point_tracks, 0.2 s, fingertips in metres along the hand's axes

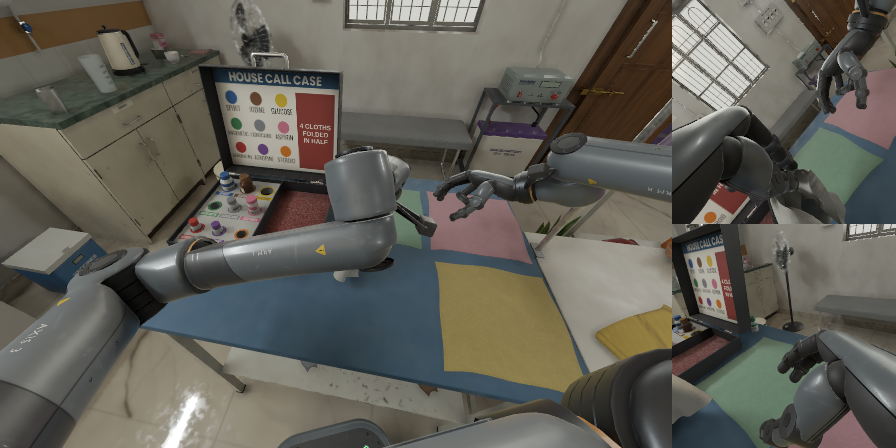R 267 -47 591, -69 57 45, -16 -72 67, 58, tips 17 10 123, 27 84 124, 6 84 125, -13 40 67. L 100 -46 489, 6 41 91, -46 82 -34, 0, tips 16 -35 125, 24 -52 125, 6 -51 124, -14 -43 56. Base. Head -11 46. Camera 521, 0 -70 -72
0: (496.7, 169.9, 0.537)
1: (455.1, 214.8, 0.565)
2: (439.9, 192.8, 0.617)
3 thumb: (0.017, 0.010, 0.123)
4 index: (0.027, 0.084, 0.124)
5 middle: (0.006, 0.084, 0.125)
6 ring: (-0.013, 0.040, 0.067)
10: (396.4, 160.9, 0.379)
11: (384.0, 203.6, 0.485)
12: (388.0, 195.6, 0.492)
13 thumb: (0.016, -0.035, 0.125)
14 index: (0.024, -0.052, 0.125)
15 middle: (0.006, -0.051, 0.124)
16 ring: (-0.014, -0.043, 0.056)
base: (0.000, 0.000, 0.000)
head: (-0.200, 0.799)

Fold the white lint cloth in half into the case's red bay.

0: (498.3, 170.0, 0.542)
1: (457.4, 214.7, 0.567)
2: (441.6, 193.2, 0.620)
3 thumb: (0.017, 0.009, 0.123)
4 index: (0.027, 0.084, 0.125)
6 ring: (-0.013, 0.040, 0.066)
10: (400.4, 159.1, 0.399)
11: (387.7, 201.5, 0.504)
12: (391.5, 193.8, 0.511)
13 thumb: (0.018, -0.057, 0.118)
14 index: (0.023, -0.040, 0.121)
15 middle: (0.006, -0.044, 0.121)
16 ring: (-0.013, -0.043, 0.056)
